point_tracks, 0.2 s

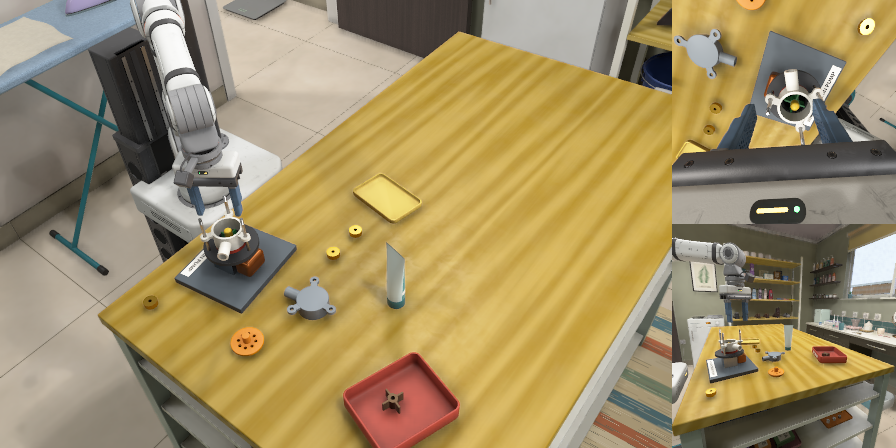R -221 -30 1209, 8 72 69, -99 -2 14, 63. Camera 1025, -7 -71 -70
0: (203.8, 157.2, 1.126)
1: (239.4, 207.7, 1.203)
2: (196.9, 206.9, 1.215)

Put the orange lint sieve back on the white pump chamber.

0: (206.4, 179.9, 1.091)
1: (232.9, 230.7, 1.170)
2: (208.9, 229.1, 1.178)
